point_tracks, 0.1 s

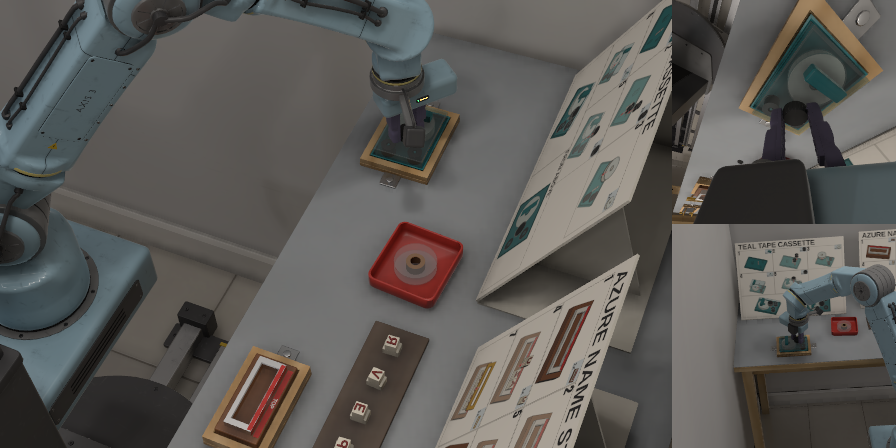R 84 -124 1498, 6 62 78, 91 -35 21, 23. Camera 1146, -6 -62 -78
0: (395.7, 64.9, 1.405)
1: (382.9, 135.9, 1.494)
2: (412.1, 125.1, 1.503)

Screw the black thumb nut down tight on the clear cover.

0: (394.2, 63.2, 1.408)
1: (383.7, 128.3, 1.504)
2: (409.6, 128.4, 1.501)
